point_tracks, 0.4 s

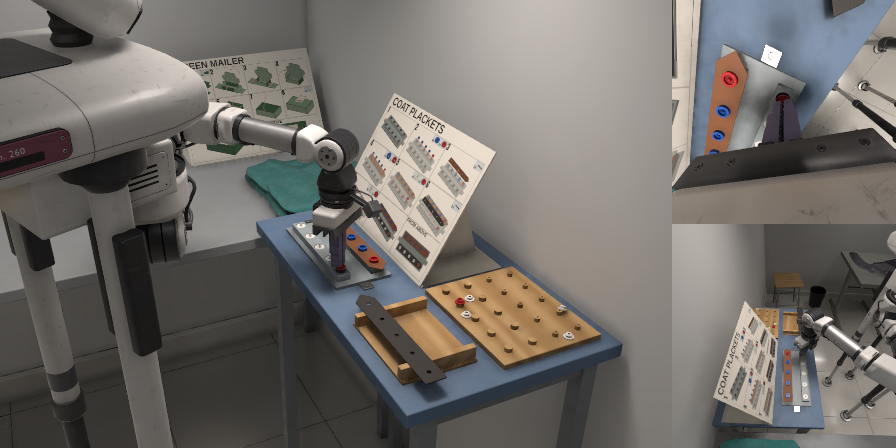R 4 67 1380, 1 89 45, -47 40 -79, 3. Camera 741, -1 -89 -46
0: (336.4, 201.5, 1.326)
1: (339.8, 255.3, 1.389)
2: (334.3, 260.6, 1.371)

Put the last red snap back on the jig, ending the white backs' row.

0: (336.5, 205.7, 1.330)
1: (339.7, 259.4, 1.392)
2: (334.9, 264.1, 1.376)
